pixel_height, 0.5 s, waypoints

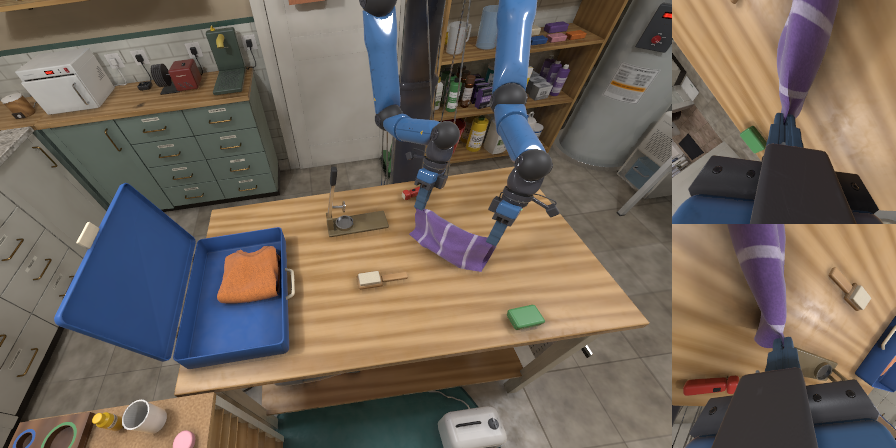R 207 719 682, -24 93 -29, -60 -38 -71, 3. L 383 719 533, -24 93 -29, 60 38 71, 4. Base. Camera 837, -6 75 65, 100 8 0

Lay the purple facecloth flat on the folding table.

R429204053497501502499 L497235053498501502497 B500500500
